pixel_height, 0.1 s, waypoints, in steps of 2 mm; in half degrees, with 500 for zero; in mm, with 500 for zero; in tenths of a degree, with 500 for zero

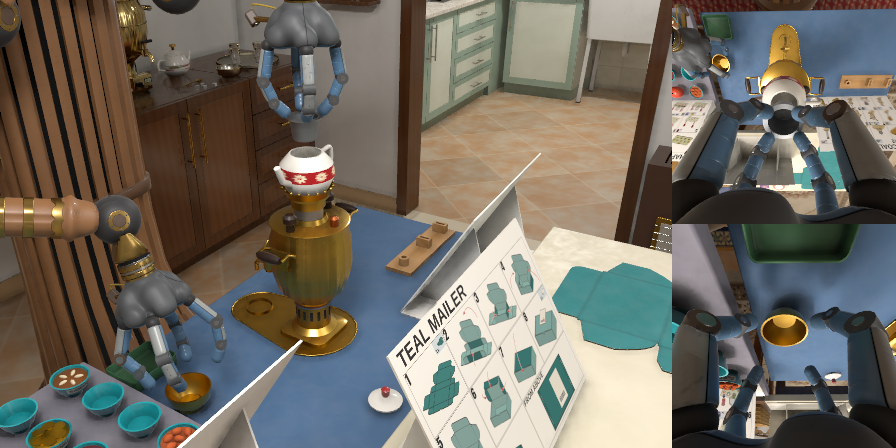R -287 718 889, 31 93 -20, 94 -27 22, 104, tips 0 -62 179, 62 0 179, 0 62 179, -62 0 179. L -65 318 1110, -2 100 0, -19 0 98, 44, tips 0 29 179, 33 -1 179, -1 -35 180, -34 1 180. Base. Camera 1504, -1 45 89, 100 2 0

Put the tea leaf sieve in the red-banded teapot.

R181365393500500500499t500500500i500500500m500500500r500500500 L303119580501500500485t500493497i489501496m500511496r512499495 B499500500
